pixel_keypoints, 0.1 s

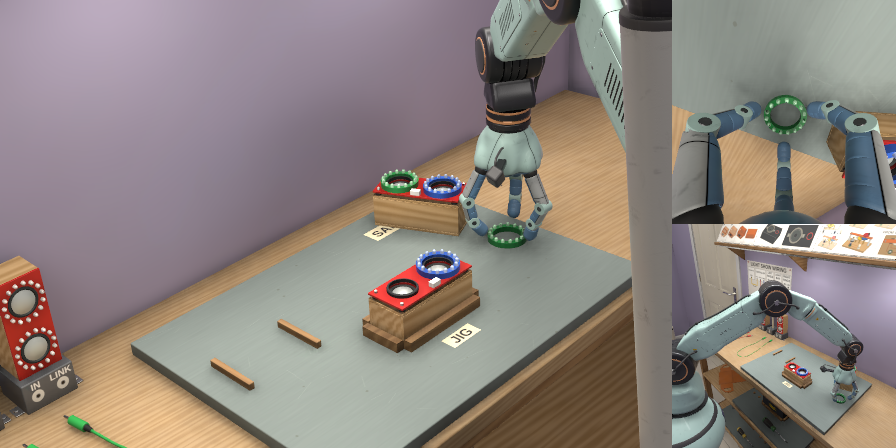R 244 -4 1469, 8 87 48, -65 -32 69, 60, tips 0 -38 147, 33 19 147, -33 19 147. Base. Camera 1628, -8 -87 -48

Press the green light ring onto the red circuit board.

R670390503690517504650492502i500500500m500500500 B500500500
